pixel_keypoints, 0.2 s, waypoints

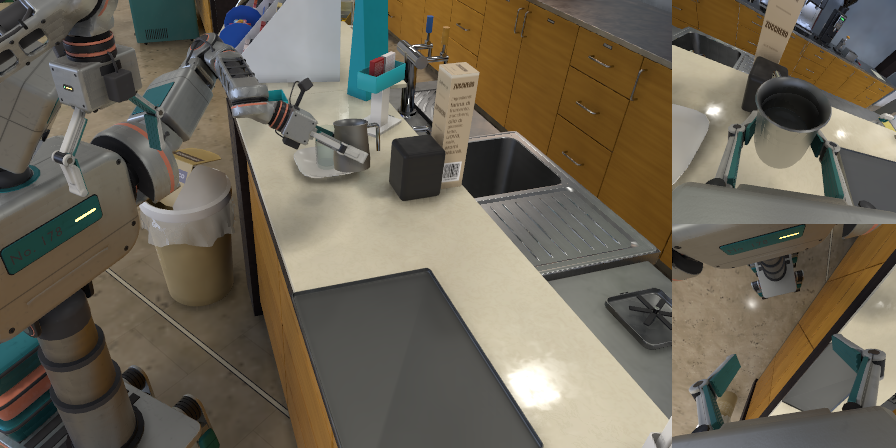R -327 -83 860, -1 81 59, 49 -51 71, 144. L 43 -170 1307, 87 36 34, 21 36 -91, 79. Camera 785, 1 -81 -59

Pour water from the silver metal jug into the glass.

R268307500243456500324385500 L467343518517378515508373511
